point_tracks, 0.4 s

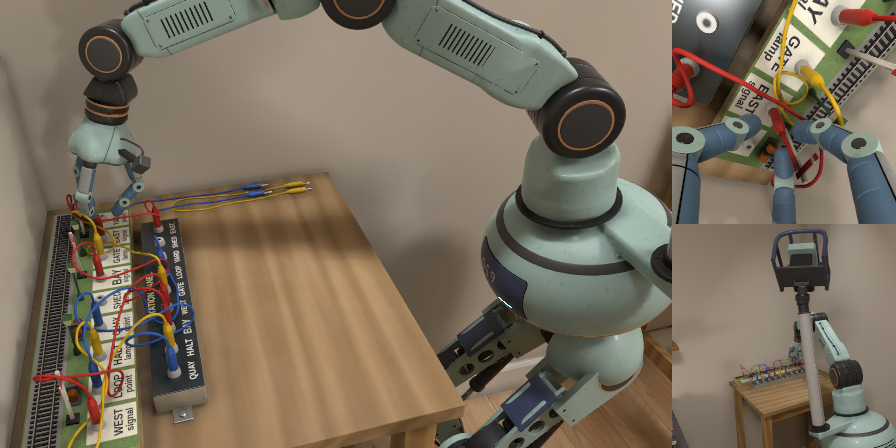R -374 -27 983, -26 86 44, -89 -4 -45, 27, tips 0 -30 147, 15 9 147, -15 9 147. Base. Camera 612, 0 -83 -55
0: (103.2, 135.0, 0.929)
1: (111.3, 206.3, 0.993)
2: (79.6, 204.8, 0.972)
3: (0.000, -0.030, 0.147)
4: (0.015, 0.009, 0.147)
5: (-0.015, 0.009, 0.147)
base: (0.000, 0.000, 0.000)

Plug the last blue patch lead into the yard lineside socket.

0: (101.9, 130.7, 0.926)
1: (111.1, 202.6, 0.990)
2: (77.3, 200.9, 0.968)
3: (0.000, -0.034, 0.146)
4: (0.014, 0.008, 0.147)
